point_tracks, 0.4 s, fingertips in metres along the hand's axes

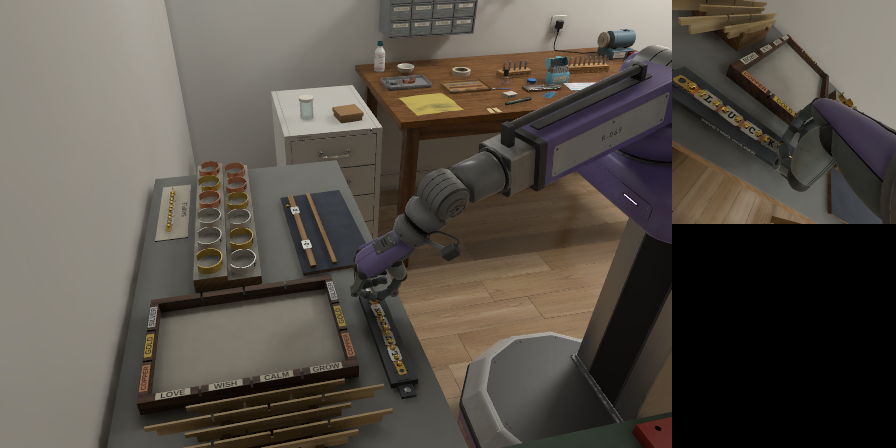R 72 138 910, 1 83 56, -98 12 -16, 0, tips 17 38 104, 19 55 103, 7 33 77, -8 30 70, -17 31 63. Base. Camera 652, -1 -83 -56
0: (377.4, 246.6, 0.842)
1: (380.2, 298.9, 0.911)
2: (369.5, 300.5, 0.908)
3 thumb: (0.017, 0.038, 0.104)
4 index: (0.019, 0.055, 0.103)
5 middle: (0.007, 0.033, 0.077)
6 ring: (-0.008, 0.030, 0.070)
7 little: (-0.017, 0.031, 0.063)
base: (0.000, 0.000, 0.000)

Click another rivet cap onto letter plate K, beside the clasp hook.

0: (377.1, 247.2, 0.844)
1: (380.1, 299.7, 0.912)
2: (369.3, 301.3, 0.909)
3 thumb: (0.017, 0.041, 0.102)
4 index: (0.020, 0.052, 0.101)
5 middle: (0.007, 0.034, 0.077)
6 ring: (-0.009, 0.030, 0.069)
7 little: (-0.016, 0.031, 0.064)
